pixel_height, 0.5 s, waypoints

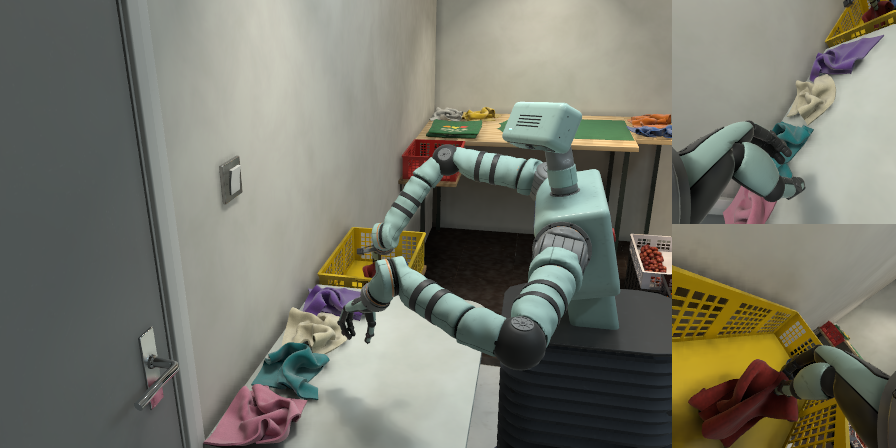R 103 879 1880, -1 99 15, -5 -15 99, 1, tips 12 44 103, 18 58 105, 4 57 106. L 26 747 1244, 0 100 1, 80 0 -60, 29, tips 13 -18 104, 18 -60 105, 3 -60 105. Base. Camera 997, -1 36 93, 100 3 0

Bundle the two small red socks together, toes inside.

R375275067492500500499t503518491i499488497m500491497 L358335250500500500501t500501500i500500500m500500500
